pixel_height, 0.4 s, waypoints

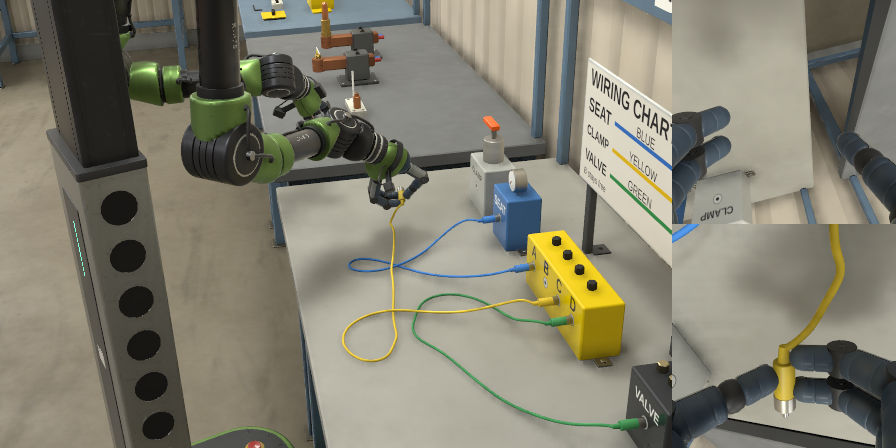R 97 781 1657, 28 90 32, -96 29 1, 7, tips 0 -12 127, 12 12 131, -12 12 130. L -45 716 1873, 44 88 17, 9 -23 97, 75, tips 0 47 146, 12 -46 147, -12 -45 147. Base. Camera 849, -2 45 89, 100 5 0

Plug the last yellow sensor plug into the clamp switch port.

R412192073519543511493t500510494i500491495m500491495 L332136133500500500500t500500500i500500500m500500499 B500500499
